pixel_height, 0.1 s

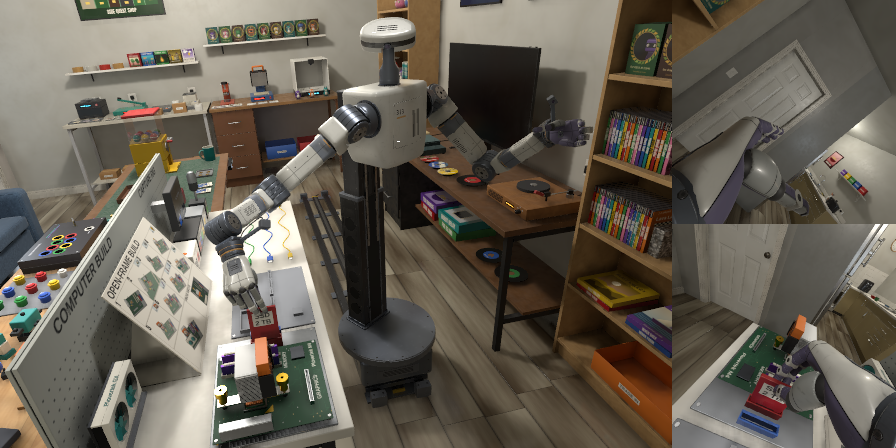R -233 616 836, 28 96 -8, 17 -13 -98, 0, tips 16 38 124, 24 54 125, 7 54 125, -10 43 56, -22 42 51. L 586 308 1145, -73 -17 -66, -68 19 71, 96, tips 15 12 123, 21 -106 124, 4 -106 125, -13 -107 122, -28 -104 102. Base. Camera 740, -3 43 90, 100 8 0

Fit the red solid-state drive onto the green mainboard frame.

R260313106501500500499t507542473i494476488m498477486r500499500l501500501 L558127432 B500500500
